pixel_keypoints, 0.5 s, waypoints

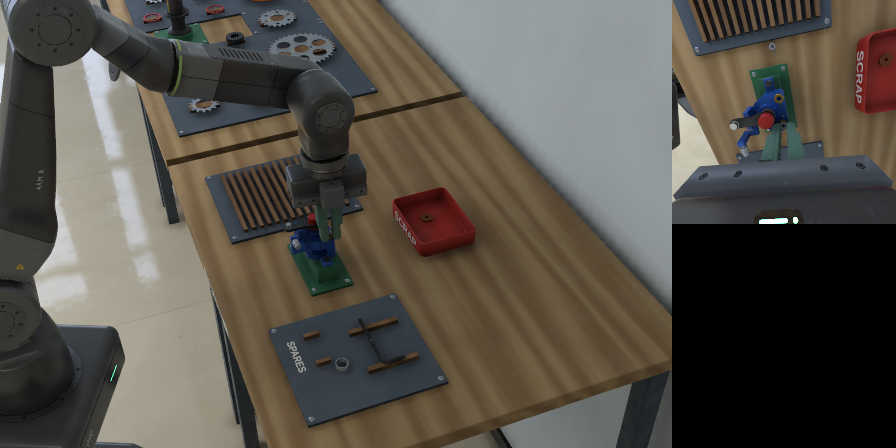R -9 11 1343, 5 77 63, 97 -19 16, 8. Base. Camera 941, -5 -77 -63

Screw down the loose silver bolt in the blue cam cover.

R491413501485518494505498507 B500500500
